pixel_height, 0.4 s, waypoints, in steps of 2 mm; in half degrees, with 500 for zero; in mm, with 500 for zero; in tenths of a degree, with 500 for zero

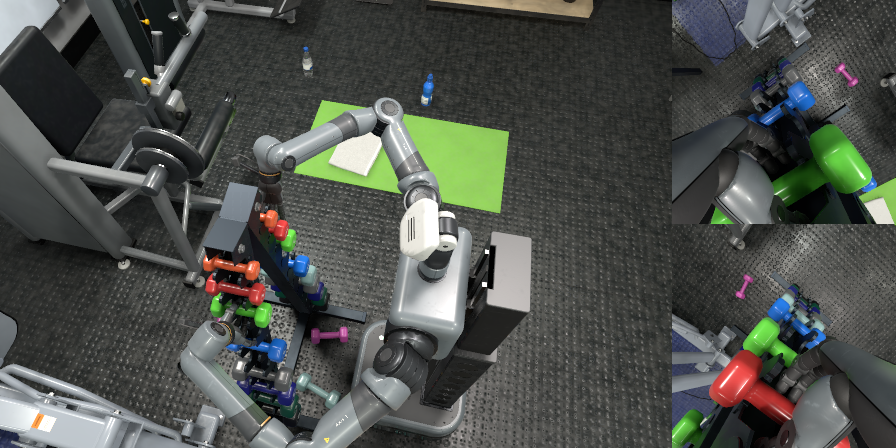R -260 1159 693, -20 40 -89, 10 91 39, 49, tips 21 8 123, 26 74 125, 6 75 125, -22 143 98. L -317 1259 465, 21 40 89, 1 -91 41, 55, tips 17 -11 124, 27 -83 125, 6 -82 124, -22 -144 97. Base. Camera 2234, -3 86 51, 100 4 0

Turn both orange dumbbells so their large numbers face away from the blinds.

R260224537500500500503t496504501i501507500m500506500r500502497 L239311488500500500499t501501500i500500500m500500500r500500500
